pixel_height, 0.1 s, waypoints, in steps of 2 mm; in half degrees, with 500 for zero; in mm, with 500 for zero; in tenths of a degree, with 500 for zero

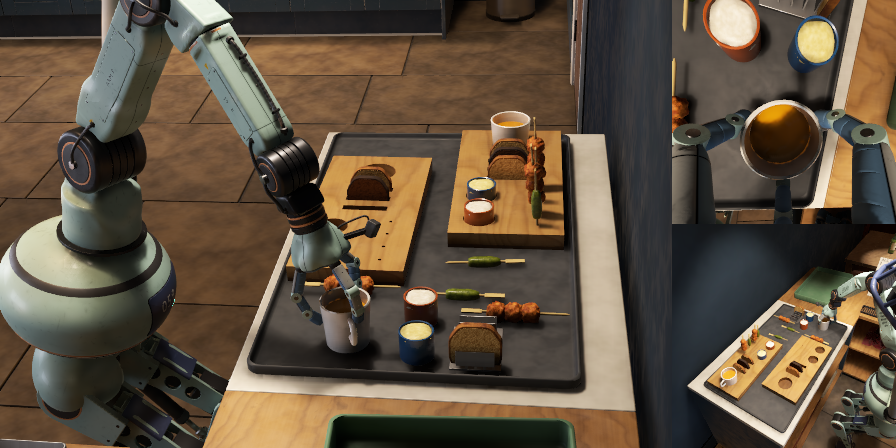R -57 963 1408, 27 95 -16, -49 -1 -87, 73, tips 0 -48 146, 39 21 146, -37 20 146. Base. Camera 1837, -4 50 87, 100 7 0

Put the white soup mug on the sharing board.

R342307437501499500485t500513498i479489495m520490494 B501500501
